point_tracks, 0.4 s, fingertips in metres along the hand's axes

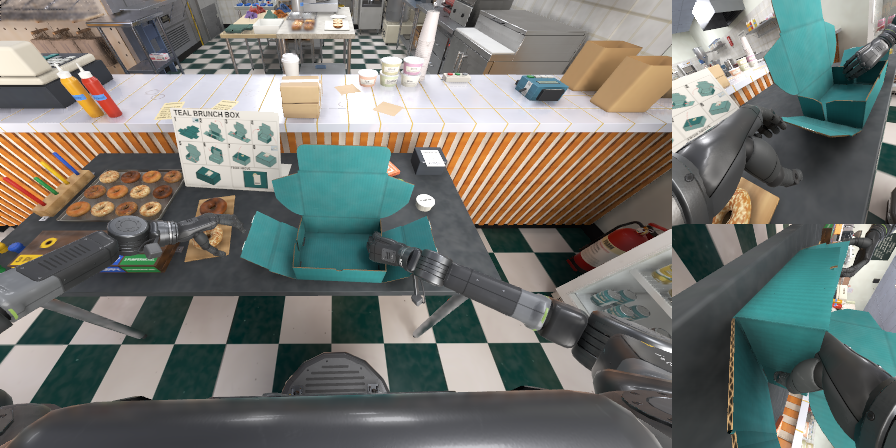R 140 72 728, 9 -22 97, -100 -3 8, 0, tips 16 39 125, 21 53 125, 4 52 125, -13 51 122, -27 51 109. L -307 50 657, 48 53 70, -57 79 -21, 70, tips 15 -4 124, 21 -89 125, 4 -90 125, -12 -89 122, -28 -90 109. Base. Head -1 51. Camera 655, 0 -62 -78
0: (382.4, 258.8, 0.611)
1: (381.3, 245.3, 0.727)
2: (375.0, 245.0, 0.729)
3 thumb: (0.016, 0.039, 0.125)
4 index: (0.021, 0.053, 0.125)
5 middle: (0.004, 0.052, 0.125)
6 ring: (-0.013, 0.051, 0.122)
7 little: (-0.027, 0.051, 0.109)
10: (192.6, 218.1, 0.573)
11: (220.0, 252.8, 0.648)
12: (240.5, 227.9, 0.667)
13 thumb: (0.015, -0.004, 0.124)
14 index: (0.021, -0.089, 0.125)
15 middle: (0.004, -0.090, 0.125)
16 ring: (-0.012, -0.089, 0.122)
17 little: (-0.028, -0.090, 0.109)
base: (0.000, 0.000, 0.000)
head: (-0.021, 0.893)

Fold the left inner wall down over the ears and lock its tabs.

0: (382.9, 259.0, 0.615)
1: (381.8, 245.8, 0.731)
2: (375.6, 245.5, 0.733)
3 thumb: (0.019, 0.055, 0.119)
4 index: (0.021, 0.049, 0.124)
5 middle: (0.004, 0.048, 0.124)
6 ring: (-0.012, 0.047, 0.120)
7 little: (-0.027, 0.050, 0.109)
10: (214.8, 213.2, 0.563)
11: (239.1, 247.2, 0.646)
12: (261.4, 224.6, 0.652)
17 little: (-0.028, -0.091, 0.109)
base: (0.000, 0.000, 0.001)
head: (-0.019, 0.893)
